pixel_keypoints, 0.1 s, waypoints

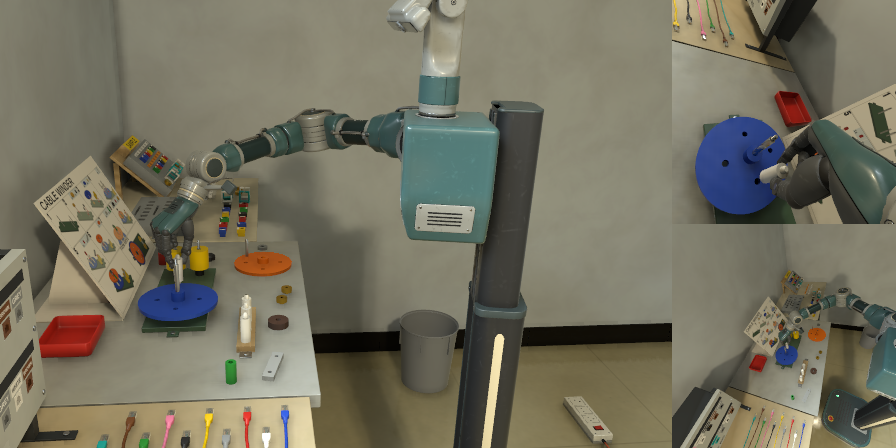R -353 82 1362, -3 95 32, -64 23 -74, 8, tips 15 28 124, 16 58 126, 7 45 63, -10 43 56, -22 42 51. Base. Camera 1456, 3 -95 -32

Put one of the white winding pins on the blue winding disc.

R337480501345556499337559503t501515496i502486495m500499501r500500501l500500500 B500500500
